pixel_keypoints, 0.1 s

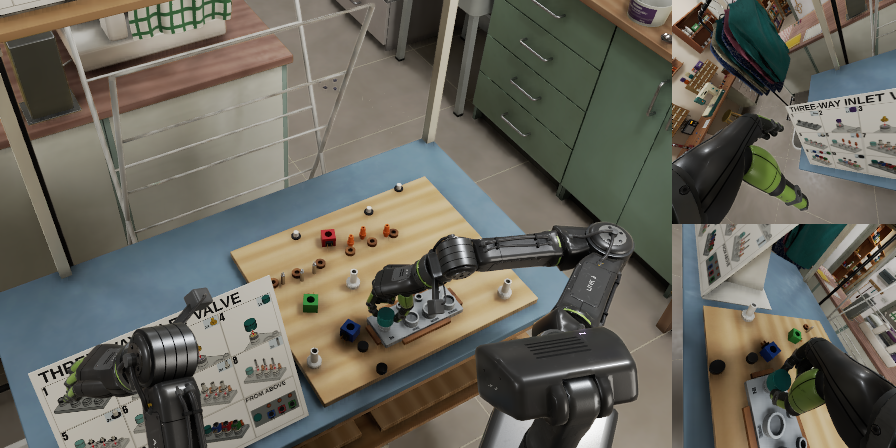R 103 182 1491, -6 68 73, -97 -22 12, 16, tips 16 26 124, 15 69 125, 6 45 63, -10 43 56, -22 42 51. L -291 237 1019, -3 68 73, 91 33 -26, 96, tips 15 12 123, 21 -106 124, 4 -106 125, -13 -107 122, -28 -104 102. Base. Camera 1287, 3 -68 -73

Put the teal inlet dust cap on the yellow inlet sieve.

R557578500554636501545631500t501512497i502486497m500500500r500500500l500500500 L273682500325779500255730500 B500500500
